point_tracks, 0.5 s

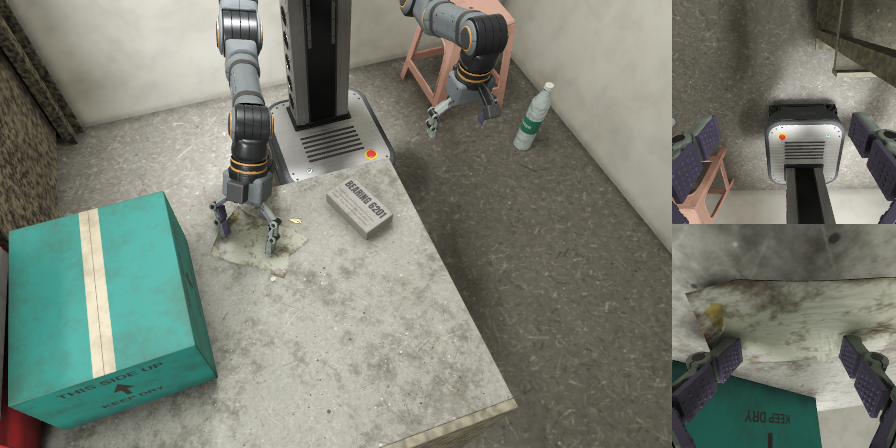R -174 33 934, -13 88 46, 94 26 -23, 95. L 256 -202 1043, -1 54 84, -95 27 -18, 106. Camera 1590, 1 -55 -84
0: (246.7, 182.9, 0.879)
1: (216.7, 232.5, 0.947)
2: (270.9, 248.9, 0.921)
10: (468.8, 83.7, 0.942)
11: (428.5, 134.8, 1.031)
12: (482.0, 121.0, 1.054)

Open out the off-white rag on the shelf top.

0: (267.0, 170.4, 0.873)
1: (232.8, 219.7, 0.940)
2: (288.5, 237.4, 0.919)
10: (468.5, 83.8, 0.942)
11: (428.3, 134.9, 1.031)
12: (481.8, 121.1, 1.054)
